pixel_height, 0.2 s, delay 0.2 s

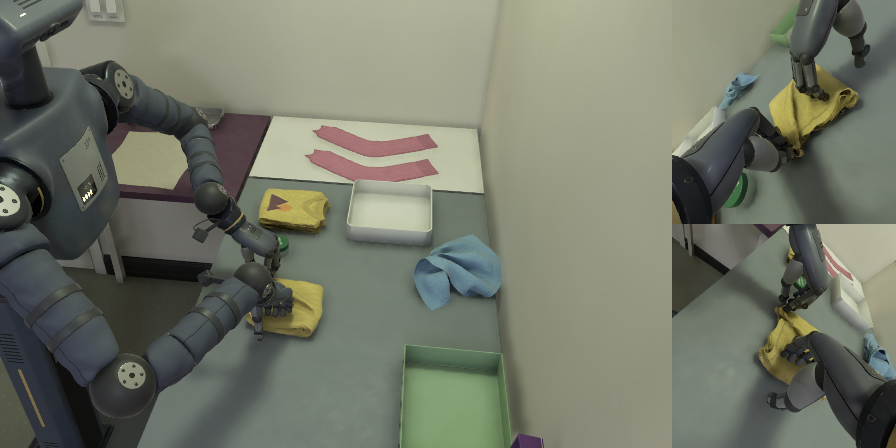R -142 1015 988, -2 100 -7, 22 7 97, 60, tips 15 9 125, 21 84 126, 5 84 125, -13 85 122, -27 87 109. L -159 1017 1137, 8 100 -3, -95 9 29, 0, tips 14 -38 125, 20 -50 125, 5 -48 126, -13 -47 122, -28 -48 110. Base. Camera 1042, 1 60 80, 100 -1 0

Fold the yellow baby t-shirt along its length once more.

R264322026500500500501t500500500i500500500m499500500r500500500l500500500 L265267049497512492501t503477490i500514494m500507496r500500500l500500500 B500500500
